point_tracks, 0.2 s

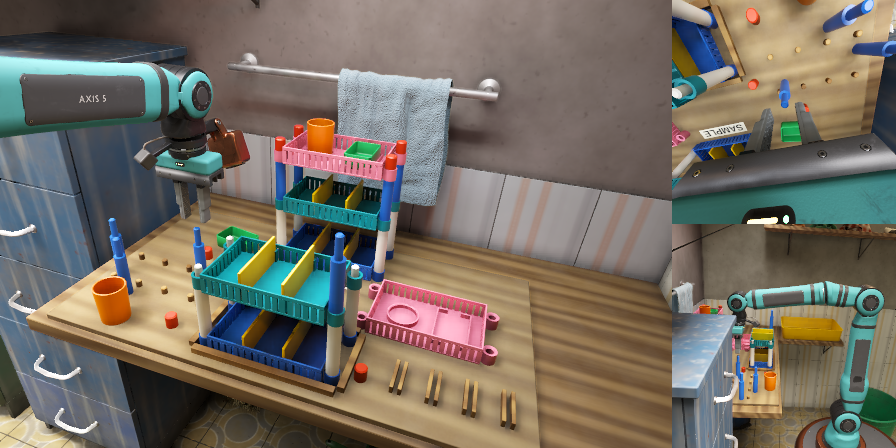R -265 -20 833, -4 88 48, -94 -19 27, 32. Camera 563, 5 -88 -48
0: (186.6, 151.5, 0.775)
1: (206.2, 214.8, 0.826)
2: (182.6, 209.7, 0.840)

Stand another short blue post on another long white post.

0: (186.3, 154.6, 0.779)
1: (205.7, 217.3, 0.831)
2: (182.2, 212.1, 0.845)
